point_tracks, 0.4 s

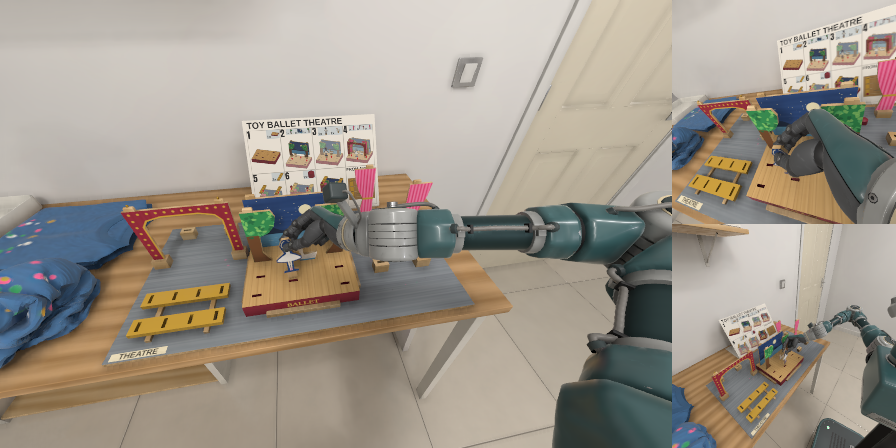R -93 38 483, -79 51 33, -11 -65 75, 1, tips 15 38 124, 24 54 126, 6 55 125, -10 43 56, -22 42 51. Base. Head -17 40. Camera 500, 0 -77 -64
0: (336.0, 209.9, 0.444)
1: (287.6, 245.9, 0.475)
2: (288.0, 238.3, 0.491)
3: (0.015, 0.038, 0.124)
4: (0.024, 0.054, 0.126)
5: (0.006, 0.055, 0.125)
6: (-0.010, 0.043, 0.056)
7: (-0.022, 0.042, 0.051)
base: (0.000, 0.000, 0.000)
head: (-0.296, 0.692)

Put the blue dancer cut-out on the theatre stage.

0: (336.7, 211.1, 0.443)
1: (288.2, 246.1, 0.477)
2: (288.8, 238.9, 0.492)
3: (0.018, 0.052, 0.119)
4: (0.023, 0.046, 0.123)
5: (0.006, 0.049, 0.122)
6: (-0.010, 0.044, 0.056)
head: (-0.294, 0.692)
